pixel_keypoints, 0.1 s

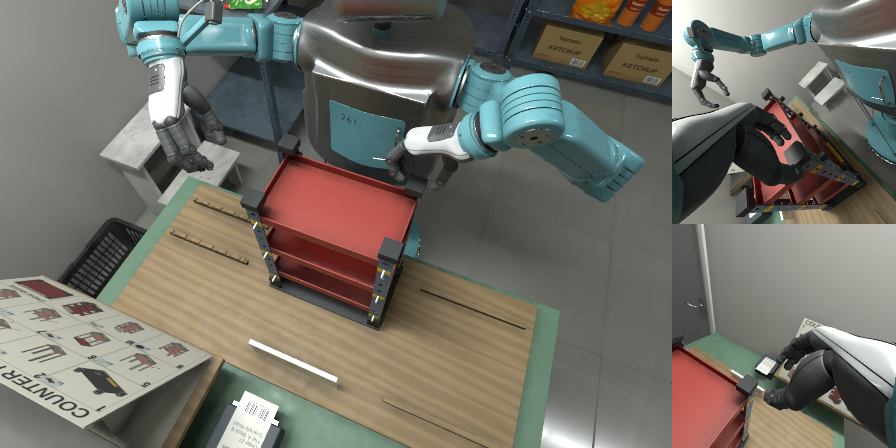R -194 -114 627, 44 63 64, -28 77 -57, 43, tips 15 18 124, 24 76 126, 6 76 125. L 139 -78 680, -3 54 84, 91 35 -19, 42, tips 14 -18 124, 24 -75 125, 7 -76 126. Base. Camera 1785, -1 -51 -86

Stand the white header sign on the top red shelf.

R319290501t500499500i500501500m500500500 L606332460605426469566405466t501500500i500500500m500500499
